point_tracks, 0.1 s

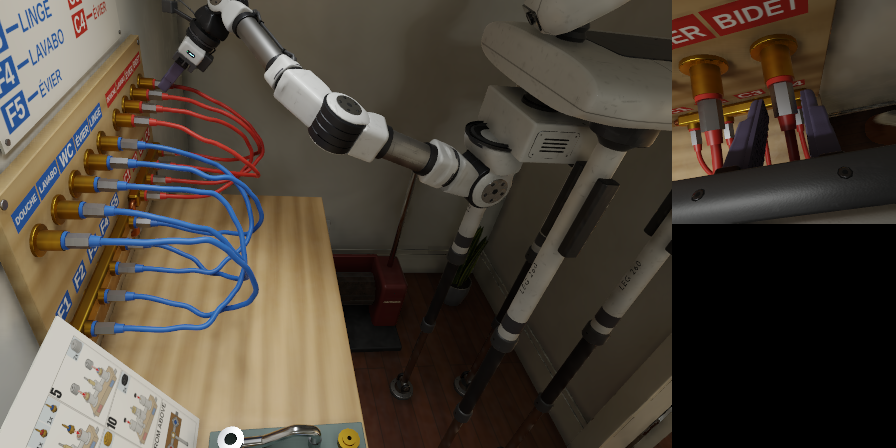R -381 -319 967, -71 61 36, -12 -61 79, 29. Camera 709, 12 -79 -60
0: (197.3, 40.8, 0.924)
1: (163.4, 85.0, 0.947)
2: (167.5, 77.5, 0.986)

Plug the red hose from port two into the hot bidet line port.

0: (199.5, 37.6, 0.920)
1: (165.5, 82.1, 0.944)
2: (169.5, 74.7, 0.982)
